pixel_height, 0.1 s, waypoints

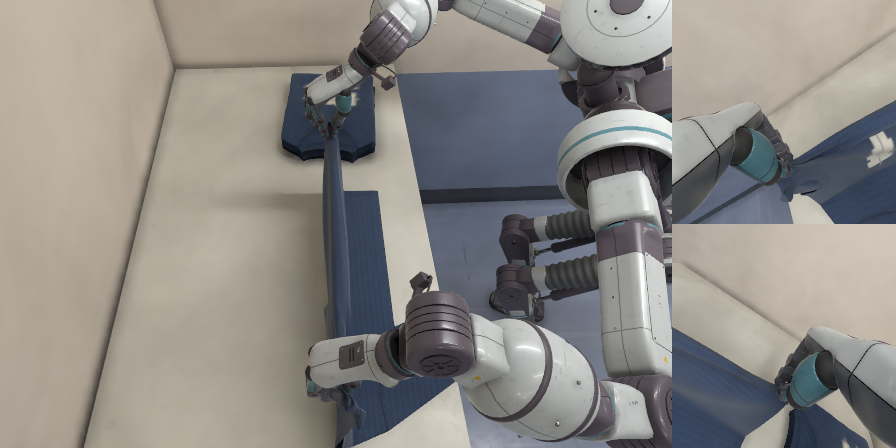R -16 783 880, -3 100 0, -100 -3 -5, 0, tips 21 45 154, 30 63 155, 7 61 154. L 9 785 277, -2 100 0, 100 2 4, 0, tips 21 -44 154, 30 -63 155, 6 -62 155. Base. Camera 1049, 0 79 61, 100 0 0

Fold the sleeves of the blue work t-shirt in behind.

R324131257500500500500t504533486i499476489m500490495 L335385255500500500500t504465486i498523489m501511494
